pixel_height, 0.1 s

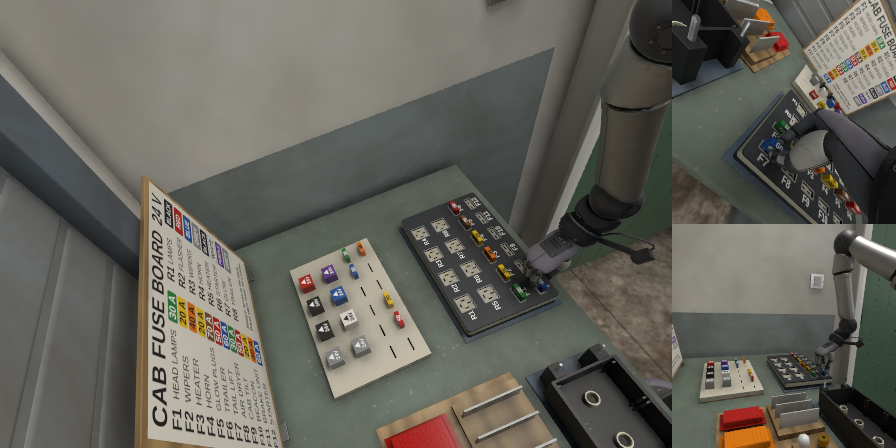R 259 683 358, -1 100 0, -95 -1 -31, 0, tips 13 31 103, 14 46 105, 6 38 54, -8 36 48. Base. Camera 737, -15 77 63, 98 19 0

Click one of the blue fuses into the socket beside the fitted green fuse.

R537283043500500500500t503522490i505478489m500500499r500500499 B500500500
